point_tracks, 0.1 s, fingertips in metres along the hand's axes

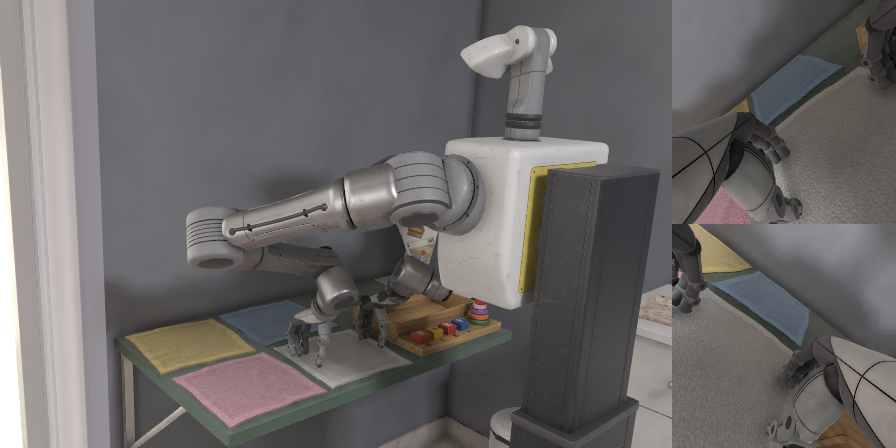R 94 298 1637, -5 97 23, -60 -21 77, 49, tips 13 19 134, 25 84 135, 6 85 135, -11 87 131. L -59 317 1522, -5 97 23, 60 22 -77, 55, tips 13 -16 134, 25 -87 136, 6 -87 135, -11 -87 131. Base. Camera 669, 4 -98 -22
0: (374.0, 293.9, 1.610)
1: (379.7, 342.3, 1.611)
2: (362.6, 333.0, 1.664)
3 thumb: (0.013, 0.019, 0.134)
4 index: (0.025, 0.084, 0.135)
5 middle: (0.006, 0.085, 0.135)
6 ring: (-0.011, 0.087, 0.131)
10: (312.9, 307.4, 1.494)
11: (319.6, 360.0, 1.493)
12: (301.9, 348.2, 1.551)
13 thumb: (0.013, -0.016, 0.134)
14 index: (0.025, -0.087, 0.136)
15 middle: (0.006, -0.087, 0.135)
16 ring: (-0.011, -0.087, 0.131)
base: (0.000, 0.000, 0.000)

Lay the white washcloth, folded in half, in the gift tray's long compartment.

0: (374.3, 295.2, 1.610)
1: (380.5, 344.1, 1.609)
2: (361.7, 333.7, 1.666)
3 thumb: (0.013, 0.015, 0.134)
4 index: (0.025, 0.086, 0.136)
5 middle: (0.007, 0.087, 0.135)
10: (312.8, 308.7, 1.495)
11: (319.6, 361.3, 1.494)
12: (301.8, 349.4, 1.552)
13 thumb: (0.013, -0.015, 0.134)
